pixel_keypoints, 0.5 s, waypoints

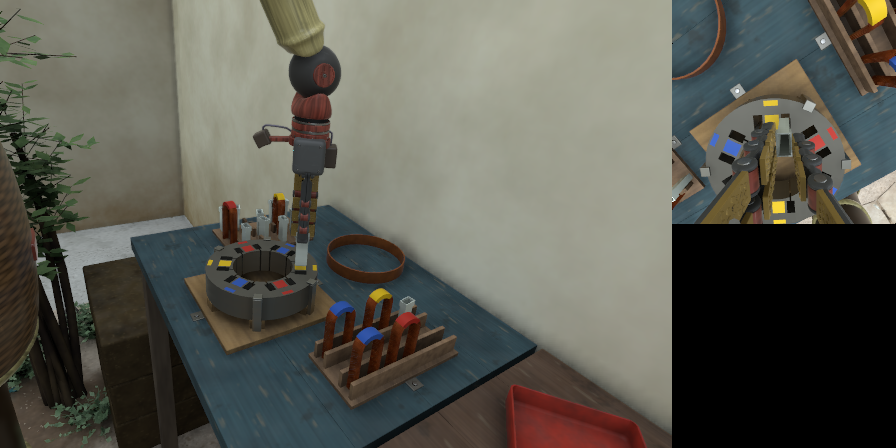R -61 11 762, -10 90 42, 6 43 -90, 15. Base. Camera 509, 10 -90 -42

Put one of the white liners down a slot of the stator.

R472428503466513501466524508 B500500500
